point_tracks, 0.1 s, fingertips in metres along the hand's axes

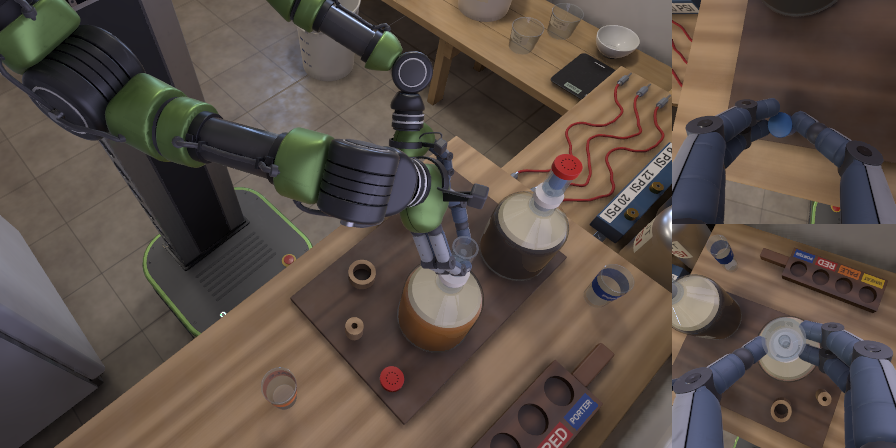R 169 35 654, 54 61 58, -37 79 -48, 25, tips 0 -22 143, 12 22 146, -12 19 145. L 209 -85 984, 53 63 56, -68 72 -16, 13, tips 0 15 144, 12 -12 144, -12 -18 146. Base. Camera 853, -1 -52 -86
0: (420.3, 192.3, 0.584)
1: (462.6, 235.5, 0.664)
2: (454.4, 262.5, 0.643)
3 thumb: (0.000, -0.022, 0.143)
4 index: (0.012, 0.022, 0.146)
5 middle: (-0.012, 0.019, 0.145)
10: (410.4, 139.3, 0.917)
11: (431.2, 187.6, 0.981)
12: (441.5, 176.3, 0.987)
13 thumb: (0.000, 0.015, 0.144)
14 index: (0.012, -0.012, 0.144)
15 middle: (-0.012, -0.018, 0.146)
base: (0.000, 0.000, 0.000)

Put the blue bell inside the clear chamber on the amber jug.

0: (420.1, 193.7, 0.585)
1: (461.0, 240.9, 0.662)
2: (455.5, 258.9, 0.647)
3 thumb: (0.000, -0.003, 0.136)
4 index: (0.012, 0.006, 0.141)
5 middle: (-0.012, 0.004, 0.140)
10: (411.3, 134.3, 0.902)
11: (434.2, 181.6, 0.967)
12: (440.6, 174.7, 0.971)
13 thumb: (0.000, 0.010, 0.143)
15 middle: (-0.012, -0.010, 0.143)
